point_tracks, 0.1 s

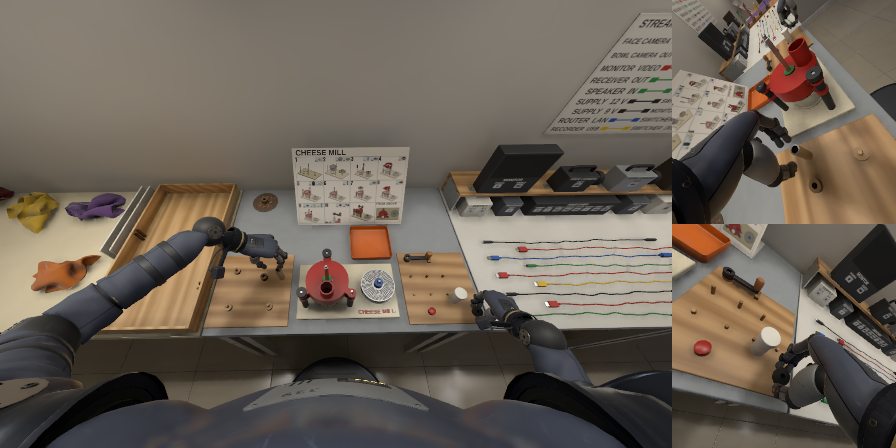R 429 264 700, -1 58 82, 18 -80 57, 21, tips 15 28 124, 24 64 125, 6 65 125, -10 40 61, -21 39 55. L -202 128 724, 0 58 81, -98 15 -11, 29, tips 15 -24 124, 24 -69 125, 7 -69 125, -10 -40 66, -21 -39 60. Base. Head 0 54. Camera 1625, 0 -58 -81
0: (500.5, 297.9, 0.603)
1: (478.2, 317.5, 0.689)
2: (475.9, 303.6, 0.712)
3: (0.015, 0.028, 0.124)
4: (0.024, 0.064, 0.125)
5: (0.006, 0.065, 0.125)
6: (-0.010, 0.040, 0.061)
7: (-0.021, 0.039, 0.055)
10: (260.4, 244.4, 0.626)
11: (262.4, 265.2, 0.721)
12: (278.4, 262.5, 0.727)
13: (0.015, -0.024, 0.124)
14: (0.024, -0.069, 0.125)
15: (0.007, -0.069, 0.125)
16: (-0.010, -0.040, 0.066)
17: (-0.021, -0.039, 0.060)
base: (0.000, 0.000, 0.000)
head: (0.000, 0.948)

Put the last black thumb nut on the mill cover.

0: (504.8, 291.9, 0.572)
1: (481.0, 311.1, 0.661)
2: (478.6, 301.7, 0.677)
3: (0.016, 0.043, 0.120)
4: (0.023, 0.057, 0.124)
5: (0.006, 0.059, 0.123)
6: (-0.010, 0.040, 0.059)
7: (-0.021, 0.039, 0.054)
10: (260.4, 244.4, 0.626)
11: (262.4, 265.2, 0.721)
12: (278.5, 262.5, 0.727)
16: (-0.010, -0.040, 0.067)
17: (-0.021, -0.039, 0.059)
